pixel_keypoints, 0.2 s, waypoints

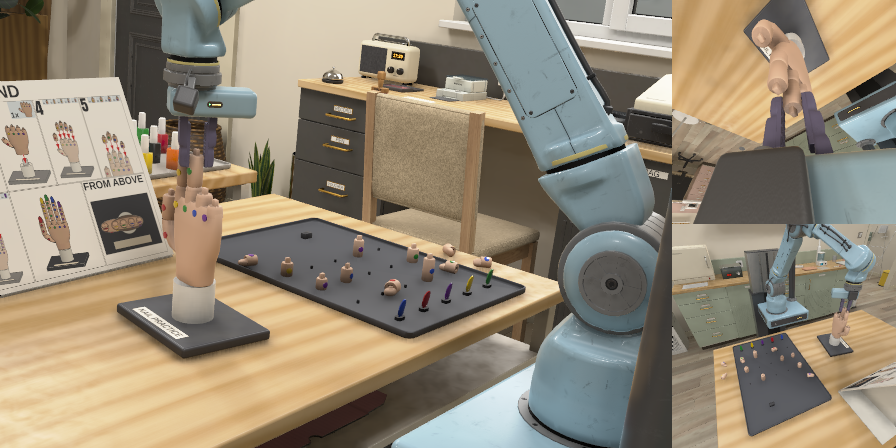R -183 -84 1130, -9 96 28, 95 0 30, 18. Base. Camera 466, 10 -96 -27

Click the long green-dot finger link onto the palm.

R358253500335397499371398501 B500500500
